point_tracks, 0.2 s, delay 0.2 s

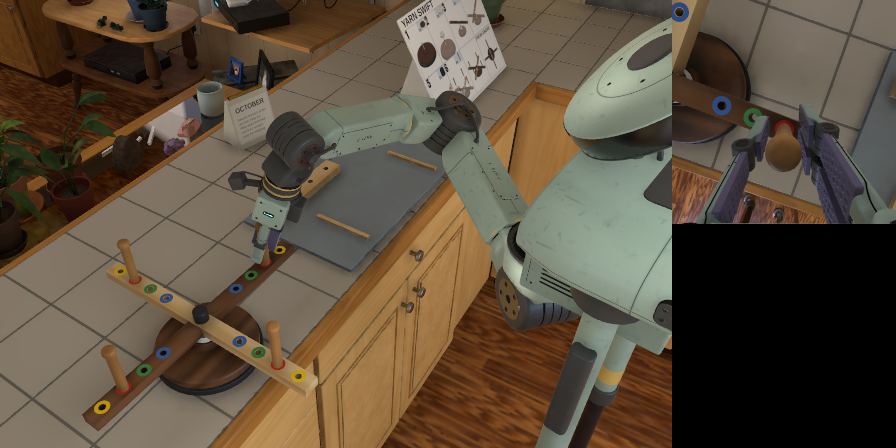R -133 40 1124, -29 68 67, 25 -62 74, 30. Base. Camera 869, -3 -76 -64
0: (275.8, 198.2, 1.043)
1: (255.9, 254.8, 1.105)
2: (265.4, 236.7, 1.142)
base: (0.000, 0.000, 0.000)

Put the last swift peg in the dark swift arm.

0: (280.5, 195.8, 1.037)
1: (259.9, 253.5, 1.098)
2: (270.0, 234.0, 1.138)
